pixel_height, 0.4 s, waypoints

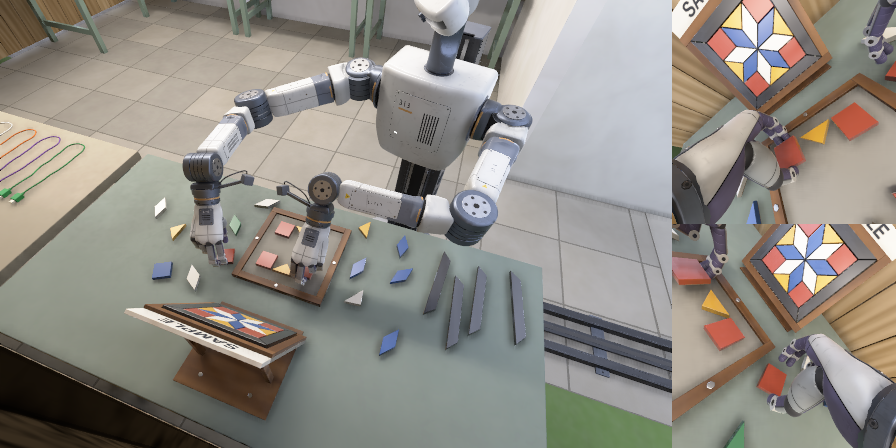R -279 748 506, 0 100 0, 6 0 -100, 53, tips 15 13 124, 24 81 125, 6 81 125, -10 40 66, -21 39 60. L -59 744 451, 0 100 0, 34 0 94, 40, tips 15 -19 124, 24 -74 125, 6 -74 125, -10 -43 56, -22 -42 51. Base. Camera 786, 2 78 63, 100 -3 0

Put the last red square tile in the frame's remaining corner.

R221250033500500500499t500500500i500500500m500500500r500500500l500500499 L304269034500499500485t500488498i500506499m499507498r500500500l500500500 B500500500
